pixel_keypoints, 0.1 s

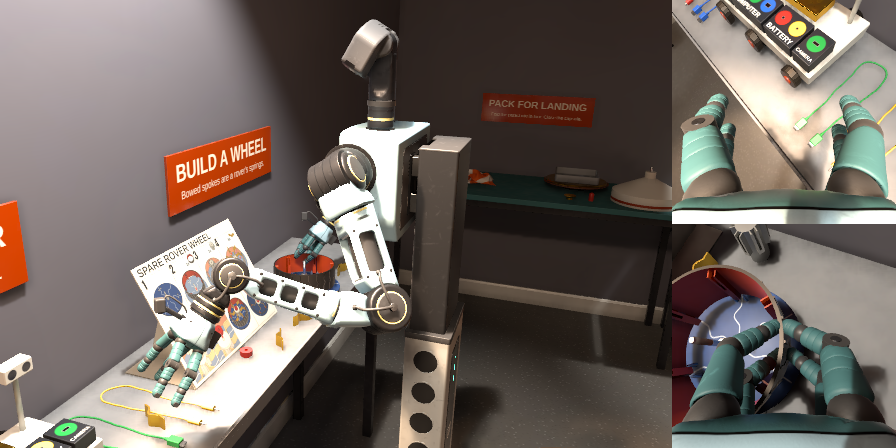R -113 109 1946, -62 78 -2, -20 -13 97, 0, tips 18 -9 130, 19 5 129, -19 9 131, -19 -5 130. L -310 277 1049, -53 83 -19, -48 -10 87, 112, tips 19 66 131, 19 -66 131, -19 -66 131, -19 66 131. Base. Camera 762, 2 -95 -30

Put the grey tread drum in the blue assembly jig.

R487509501465552501464551501t501527483i499470479m499461467r499533475 L363645500t500500500i500500500r500500500 B500500500
